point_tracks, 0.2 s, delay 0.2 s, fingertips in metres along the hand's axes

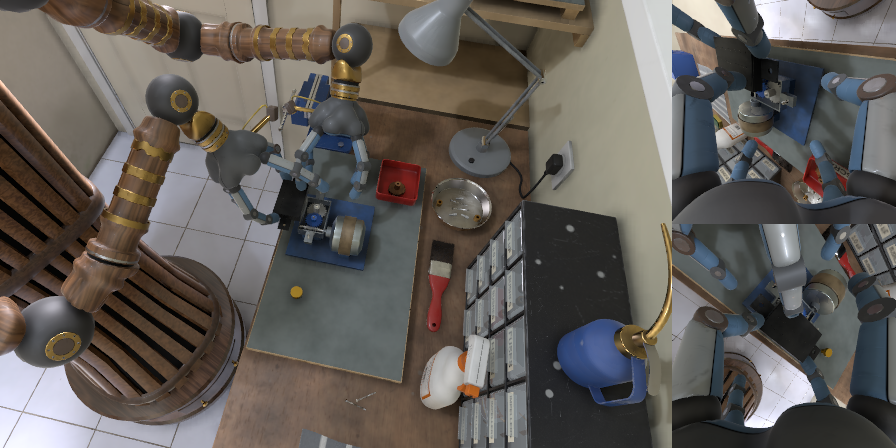R -122 -61 858, 53 51 68, -20 85 -49, 82, tips 0 -51 179, 115 0 177, 0 51 179, -115 0 177. L -13 -99 910, -16 92 36, -66 -37 65, 139, tips 0 80 179, 80 0 179, 0 -79 179, -79 0 179. Camera 876, 4 -49 -87
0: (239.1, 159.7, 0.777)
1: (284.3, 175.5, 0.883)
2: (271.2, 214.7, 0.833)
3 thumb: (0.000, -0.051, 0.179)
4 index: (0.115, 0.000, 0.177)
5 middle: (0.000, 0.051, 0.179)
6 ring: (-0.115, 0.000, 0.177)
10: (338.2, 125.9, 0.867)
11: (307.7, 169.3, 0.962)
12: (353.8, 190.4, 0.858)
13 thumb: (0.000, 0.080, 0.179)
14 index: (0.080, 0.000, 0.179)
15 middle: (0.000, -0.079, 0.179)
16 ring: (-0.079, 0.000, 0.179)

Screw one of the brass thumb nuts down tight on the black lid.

0: (238.9, 159.5, 0.776)
1: (283.3, 178.1, 0.879)
2: (272.1, 211.5, 0.836)
3 thumb: (0.000, -0.037, 0.175)
5 middle: (0.000, 0.032, 0.173)
10: (339.1, 120.4, 0.860)
11: (308.9, 164.9, 0.954)
12: (354.5, 185.2, 0.852)
13 thumb: (0.000, 0.077, 0.179)
14 index: (0.079, 0.000, 0.179)
15 middle: (0.000, -0.076, 0.179)
16 ring: (-0.076, 0.000, 0.179)
